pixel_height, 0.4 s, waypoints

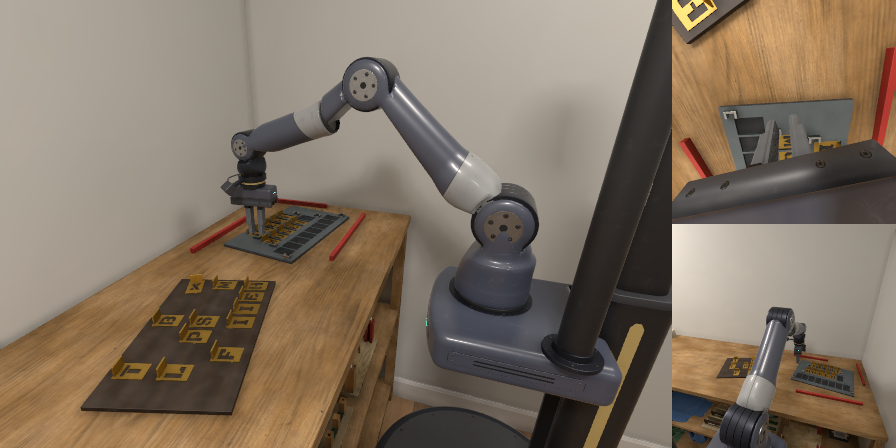R -208 394 898, 0 100 0, -97 0 23, 17. Base. Camera 468, 0 39 92, 100 -1 0

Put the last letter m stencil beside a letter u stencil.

R219257070499480500500 B500500500
